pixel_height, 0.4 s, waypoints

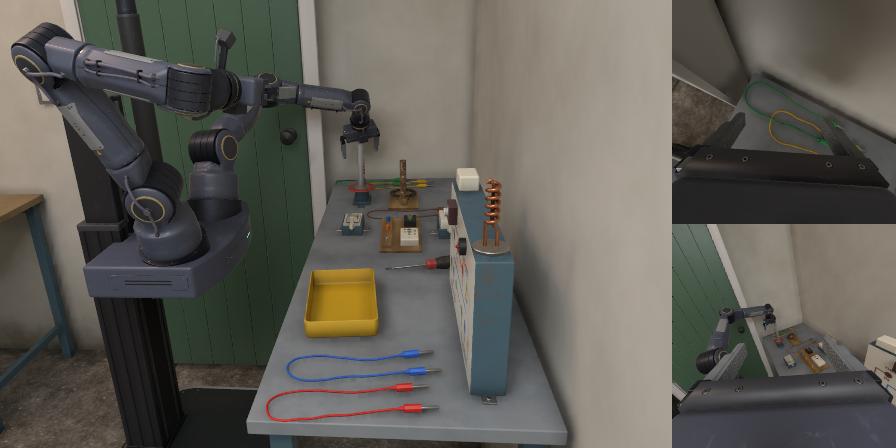R -149 139 1134, 43 13 89, 89 12 -44, 110. L 63 488 2010, -1 87 49, 96 -13 24, 110. Base. Camera 625, -2 36 93, 100 5 0

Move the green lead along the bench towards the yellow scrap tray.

R263087486500500500500 L347160103484476510500
